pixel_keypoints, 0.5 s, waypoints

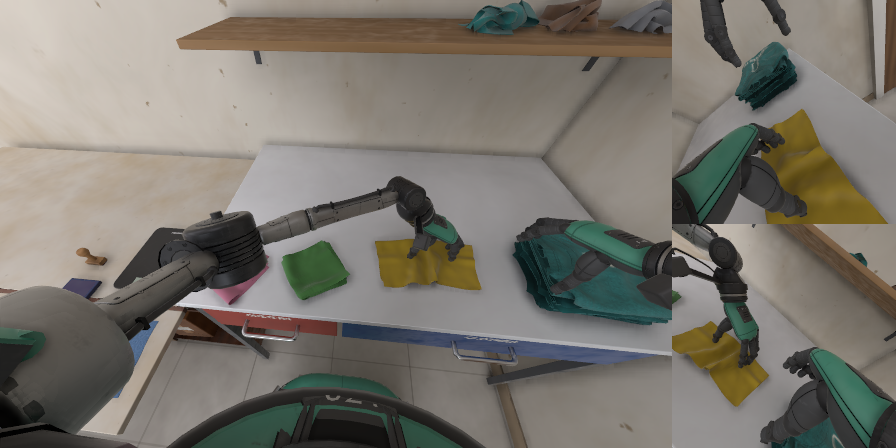R 385 69 420, -7 50 86, -15 -86 49, 88, tips 15 -5 125, 21 99 125, 4 98 125, -13 99 122, -28 99 105. L 243 80 574, 1 66 76, -100 -2 4, 88, tips 15 2 125, 21 -100 126, 4 -102 125, -13 -99 122, -28 -100 105. Base. Head 6 46. Camera 1352, -1 -65 -76

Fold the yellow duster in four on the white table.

R776508499720594503688517496t500500500i500500500m500500500r500500500l500500500 L611499499575544499612546499t500496500i500510499m500510500r500509500l500506502 B500500500
